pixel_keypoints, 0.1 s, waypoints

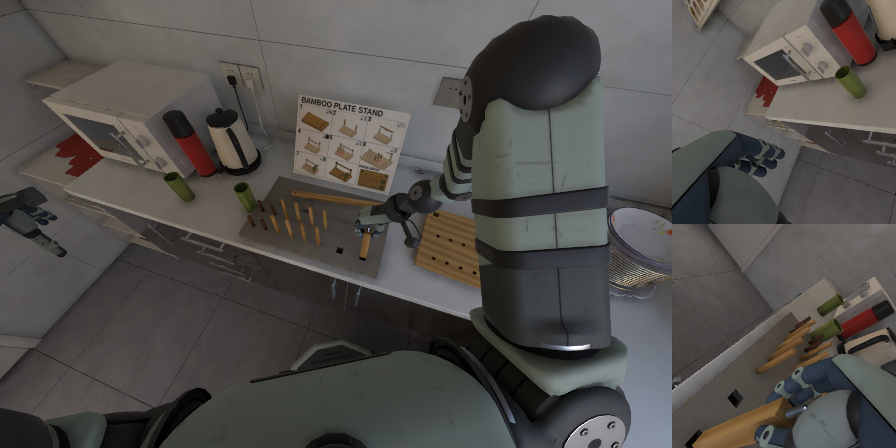R 87 27 615, 0 55 83, -95 -25 16, 15, tips 13 26 104, 20 54 105, 5 54 105, -8 34 49. L -508 18 401, 0 55 84, 71 59 -39, 81, tips 13 10 103, 18 -89 104, 3 -89 105, -11 -90 102. Base. Head -10 56. Camera 1500, 0 -55 -83

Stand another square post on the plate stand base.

R537471491534514494527510491t502519493i498490496m500492496r500501498 L132446502224540500213489501 B500499501
